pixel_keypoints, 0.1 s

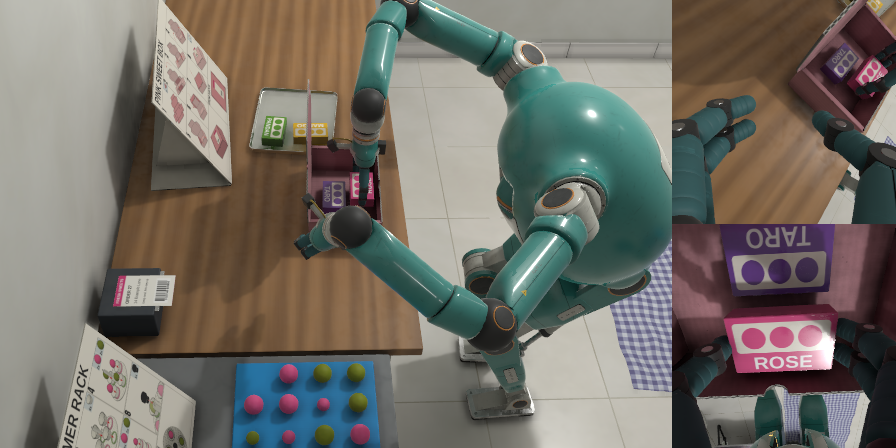R 59 -92 1750, -4 66 75, -1 -75 66, 83, tips 0 -52 146, 12 48 147, -12 48 146. L -33 17 1494, -25 5 97, 76 -61 23, 48, tips 0 33 145, 12 -31 146, -12 -32 147. Base. Camera 2094, 3 -67 -74

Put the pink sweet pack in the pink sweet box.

R526394511523470513522430507t500509500i500492500m500493500 L497508500496494500469528499t500500500i500500500m500500500 B500500500
